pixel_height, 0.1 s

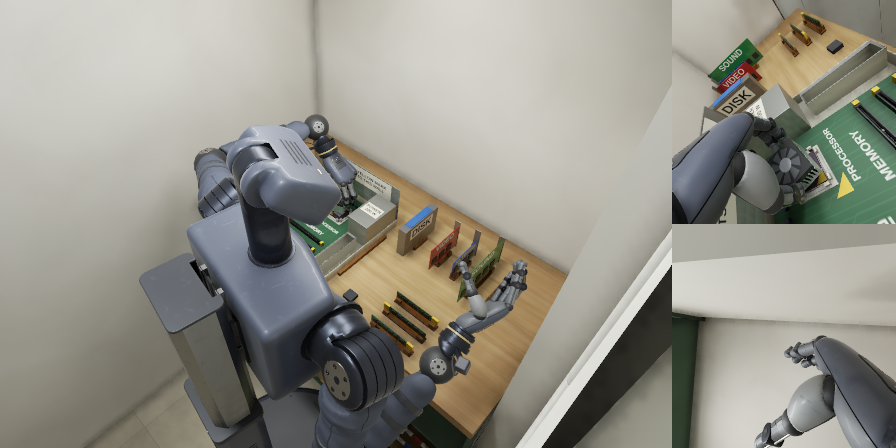R 296 747 594, 1 -68 73, 100 5 3, 96, tips 15 -12 123, 21 106 124, 4 106 125, -13 107 122, -28 104 102. L -6 992 1061, 0 100 0, -71 0 71, 48, tips 16 -16 124, 23 -81 125, 6 -76 125, -10 -43 56, -22 -42 51. Base. Camera 1088, -1 72 69, 100 2 0

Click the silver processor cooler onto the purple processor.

R491266341i500500500r500500500 L338198092500500500485t504464489i499519497m499518494r500501500l500500500 B500500500
